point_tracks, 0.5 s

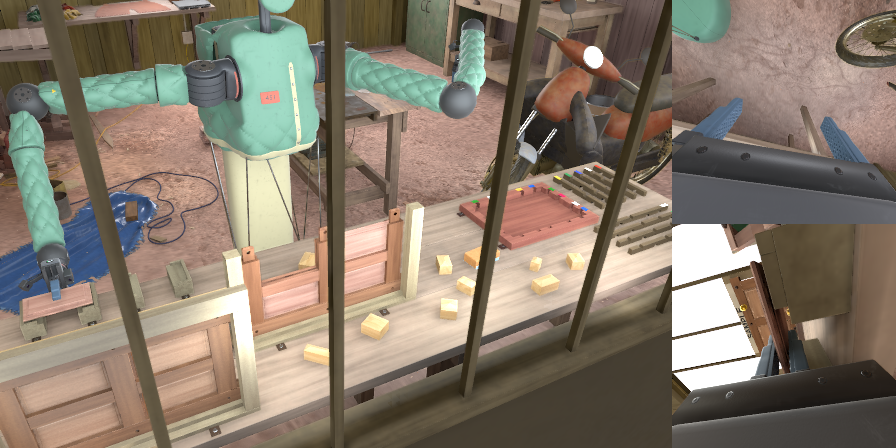R -742 202 1524, 43 48 -76, 0 84 54, 13. L 520 -559 2286, 0 84 54, 86 -28 43, 110. Base. Camera 1038, 0 -84 -54
0: (54.0, 273.9, 1.615)
1: (55.0, 293.8, 1.515)
2: (58.3, 303.5, 1.533)
10: (468.8, 53.0, 2.221)
11: (477.4, 80.4, 2.313)
12: (452.5, 86.0, 2.258)
base: (0.000, 0.000, 0.000)

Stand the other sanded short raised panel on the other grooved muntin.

0: (61.5, 259.0, 1.608)
1: (54.9, 282.0, 1.505)
2: (58.3, 287.8, 1.517)
10: (468.8, 53.0, 2.222)
11: (477.4, 80.4, 2.314)
12: (452.5, 85.9, 2.259)
